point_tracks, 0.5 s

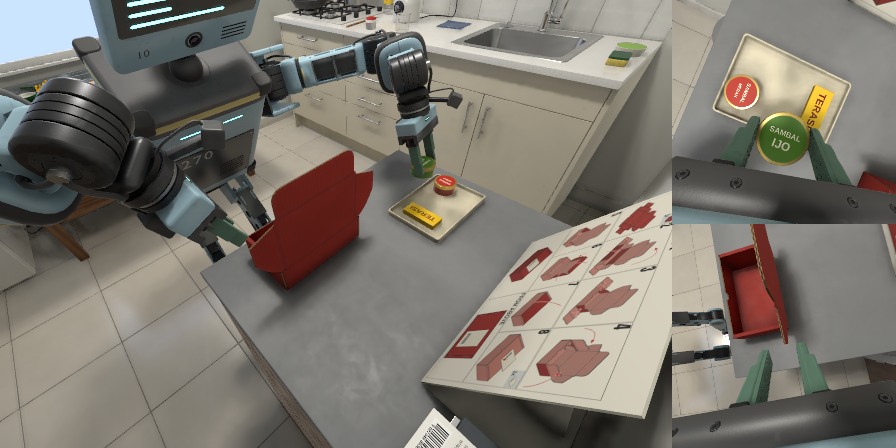R -154 9 438, 34 41 85, 69 50 -52, 30. L 215 -147 725, 32 80 50, -59 59 -56, 56. Base. Camera 532, -5 -71 -70
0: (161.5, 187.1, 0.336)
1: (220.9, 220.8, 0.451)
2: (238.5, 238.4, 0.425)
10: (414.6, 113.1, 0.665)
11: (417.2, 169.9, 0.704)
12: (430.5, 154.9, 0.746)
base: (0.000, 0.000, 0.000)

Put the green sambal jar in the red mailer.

0: (161.7, 187.1, 0.336)
1: (221.0, 220.8, 0.451)
2: (238.7, 238.4, 0.425)
10: (413.6, 108.2, 0.658)
11: (416.8, 164.8, 0.700)
12: (428.7, 151.9, 0.737)
